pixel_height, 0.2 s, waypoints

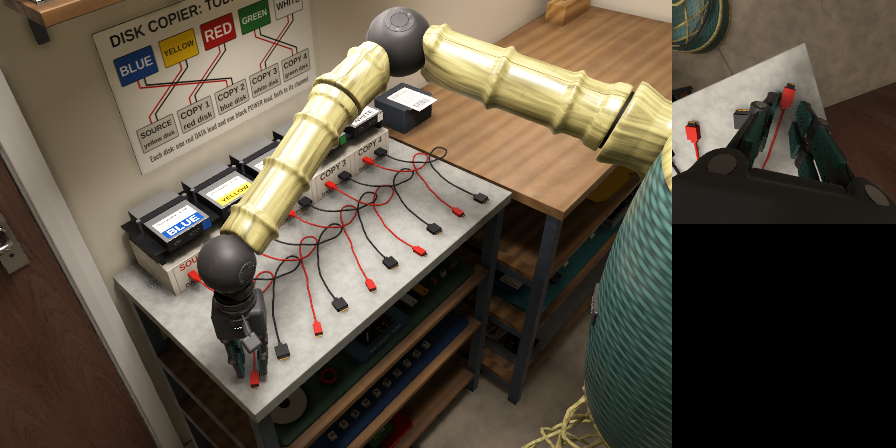R -208 825 611, -1 100 -1, -99 -1 -11, 26. Camera 861, -5 65 76, 100 7 0

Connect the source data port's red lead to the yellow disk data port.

R251361026500500500500
